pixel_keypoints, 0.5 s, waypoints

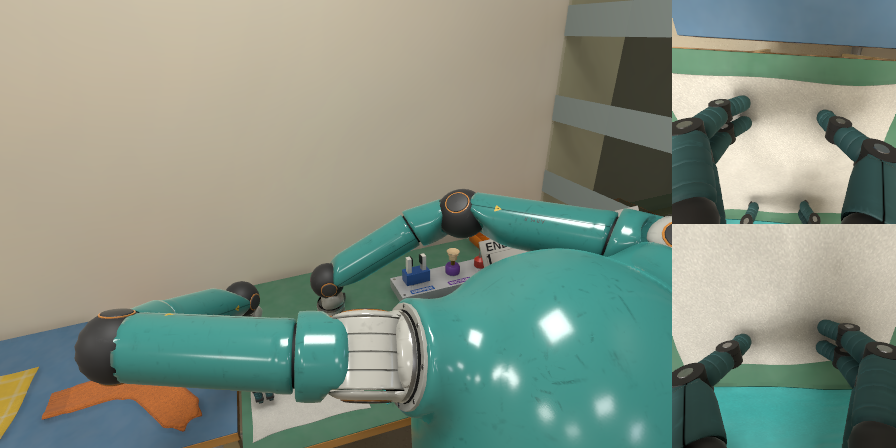R 5 322 934, 10 88 47, -24 -44 87, 65, tips 0 -42 145, 12 41 146, -12 41 146. L -165 359 906, 11 89 45, -23 -42 88, 66, tips 0 42 145, 12 -41 147, -12 -41 147. Base. Camera 1535, -10 -88 -46

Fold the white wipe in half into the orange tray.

R496649504507729501497685507t500500500i500500500m500501500 L418678504427714507430761501t500500500i500500500m500500500 B500500500
